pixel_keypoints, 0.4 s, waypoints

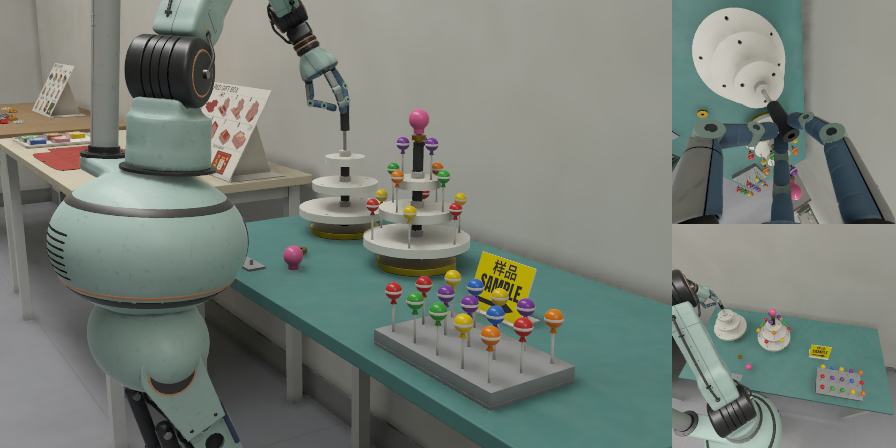R 11 -279 1905, 49 86 11, 85 -45 -29, 16, tips 0 -16 133, 16 4 149, -16 5 149. Base. Camera 499, 0 -97 -24

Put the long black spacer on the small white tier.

R479278504500347503507341505t500500501i486497495m515497494
